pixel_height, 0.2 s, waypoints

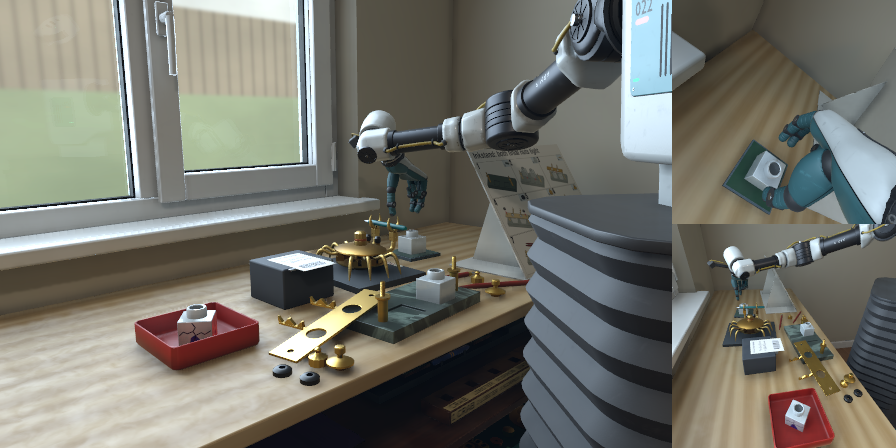R 166 199 1311, -1 100 1, 78 0 63, 62, tips 15 8 124, 23 85 125, 7 86 125, -10 40 66, -21 39 59. Base. Camera 317, 0 18 98, 100 2 0

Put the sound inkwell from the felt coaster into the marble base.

R409215099499503500501t500500500i500500500m500500499r500500500l500500500 B500500500
